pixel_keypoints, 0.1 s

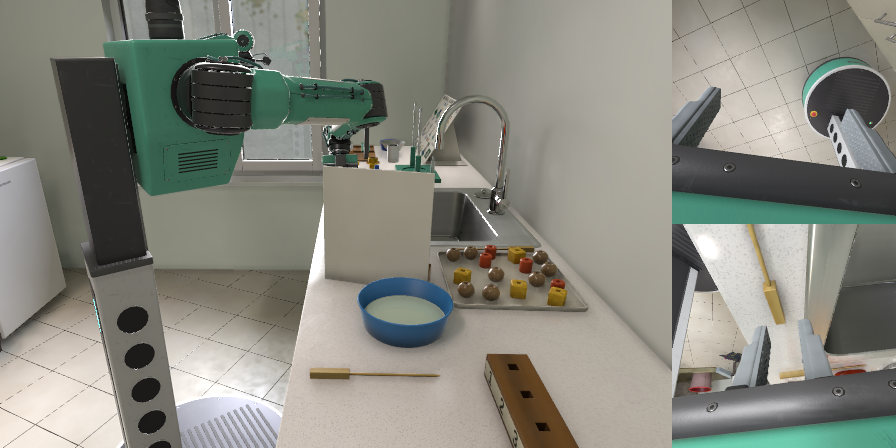R 15 -94 1456, 3 98 -17, 100 -2 4, 26. L -312 -428 1660, 1 93 36, 55 29 -78, 110. Base. Camera 1409, -1 -93 -36

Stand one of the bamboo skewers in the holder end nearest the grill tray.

R500410502493465501508464501 L409267500419322500405317500 B500500500
